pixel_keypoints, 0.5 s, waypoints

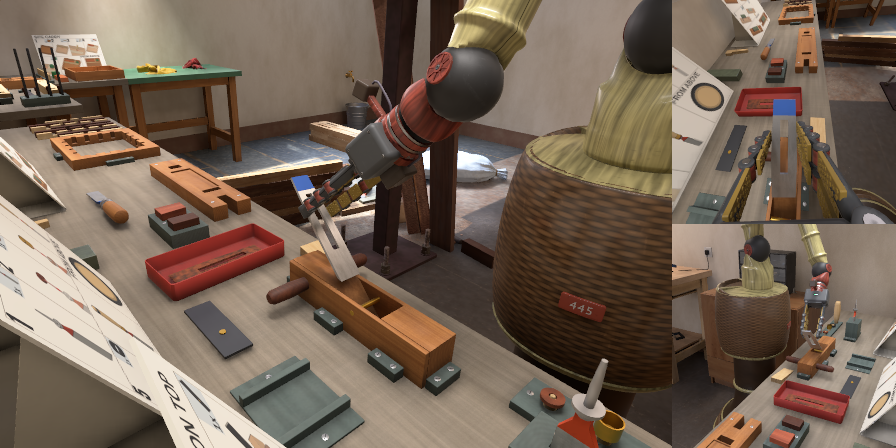R -21 -32 671, -58 44 69, 66 -25 71, 40. Camera 1209, 2 -90 -43

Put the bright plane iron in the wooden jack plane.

R537448477483511507506496488
